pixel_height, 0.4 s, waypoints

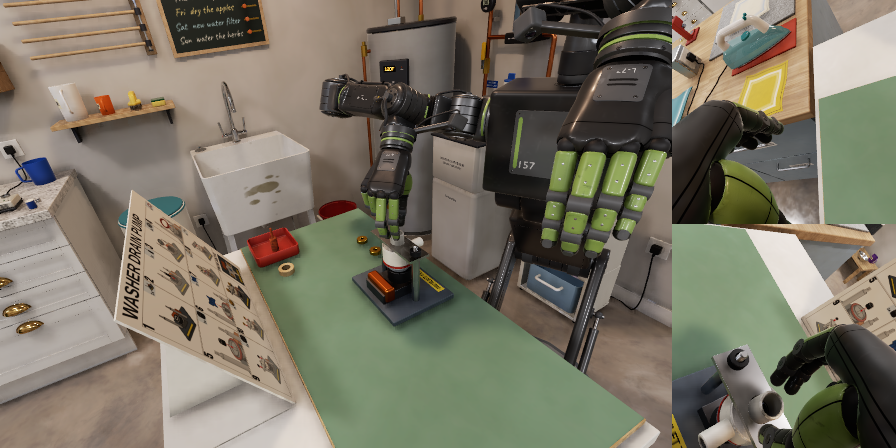R 72 332 558, 1 100 -2, -49 -1 -87, 33, tips 14 23 125, 24 71 126, 7 71 125, -10 42 57, -22 41 52. L 220 192 316, 0 100 0, 65 0 76, 96, tips 15 12 123, 21 -106 124, 4 -106 125, -13 -107 122, -28 -104 102. Base. Camera 496, -6 49 87, 99 12 0

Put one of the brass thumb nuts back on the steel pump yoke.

R387207185499445501507t501497500i500504500m500503500r500499507l500499505 L570209305500500500500 B500500500
